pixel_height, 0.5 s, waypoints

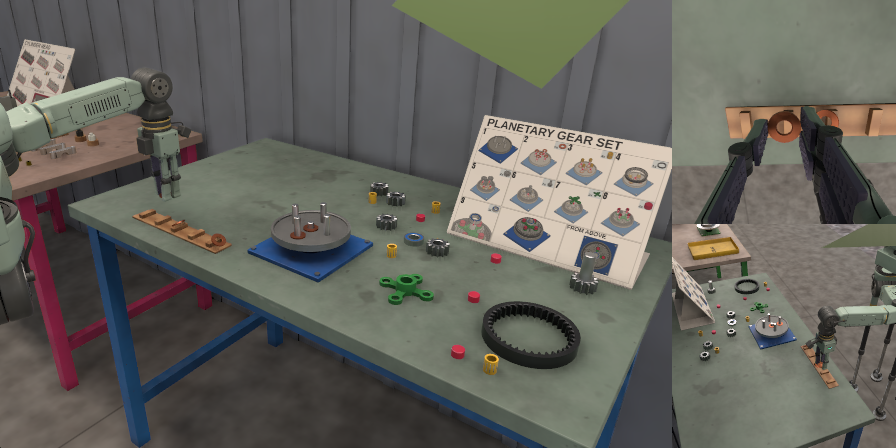R -401 517 1242, 0 100 0, 78 1 -63, 32. Base. Camera 600, 0 44 90, 100 -1 0

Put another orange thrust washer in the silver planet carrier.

R237184118499508500490 B500500500
